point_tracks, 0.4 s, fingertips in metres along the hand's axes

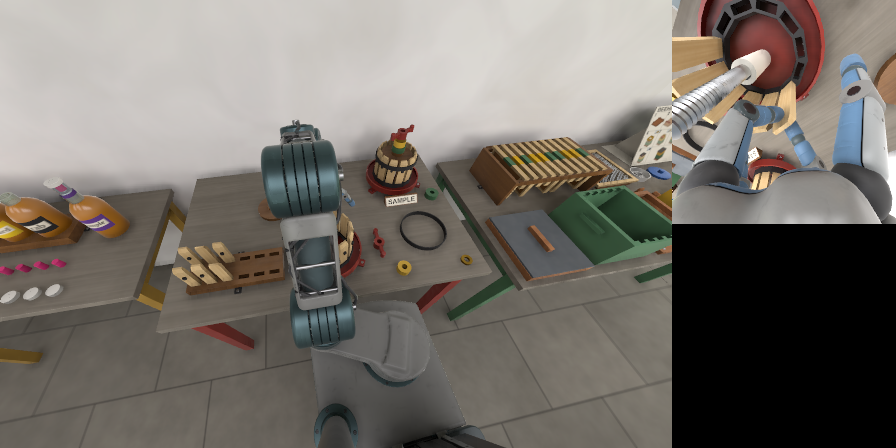R -42 -52 769, 12 56 82, -17 -80 58, 6, tips 0 -13 156, 98 0 156, 0 12 157, -98 0 156. Base. Head -12 54. Camera 760, 0 -59 -81
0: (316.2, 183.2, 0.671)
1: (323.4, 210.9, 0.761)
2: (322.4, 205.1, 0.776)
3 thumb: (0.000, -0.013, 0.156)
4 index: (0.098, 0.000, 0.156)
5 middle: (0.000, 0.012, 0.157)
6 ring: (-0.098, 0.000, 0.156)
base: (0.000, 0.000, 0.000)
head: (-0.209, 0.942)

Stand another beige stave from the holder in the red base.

0: (316.6, 186.3, 0.681)
1: (323.5, 212.6, 0.773)
2: (322.7, 208.2, 0.785)
3 thumb: (0.000, 0.001, 0.149)
5 middle: (0.000, -0.009, 0.143)
base: (0.000, 0.000, 0.001)
